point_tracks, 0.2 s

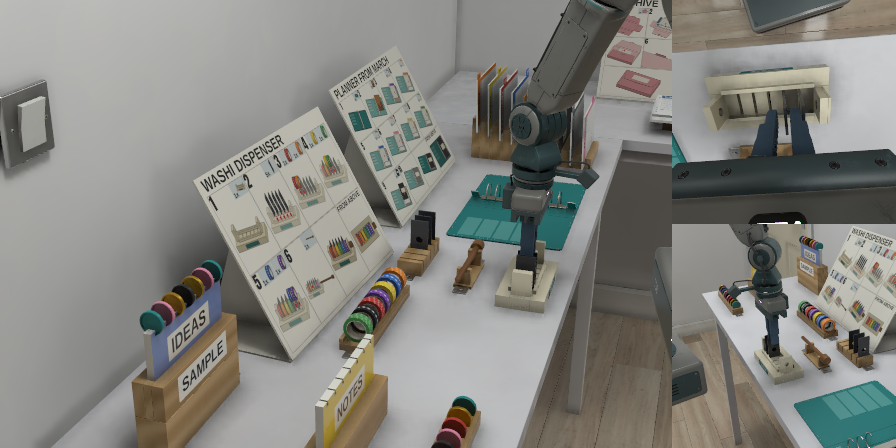R 316 46 1591, 1 92 39, -35 37 -86, 13. Camera 1515, -1 -92 -38
0: (532.0, 182.9, 1.544)
1: (528.5, 247.1, 1.605)
2: (525.0, 255.0, 1.577)

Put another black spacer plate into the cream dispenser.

0: (530.5, 163.4, 1.534)
1: (527.0, 228.7, 1.596)
2: (523.5, 236.4, 1.567)
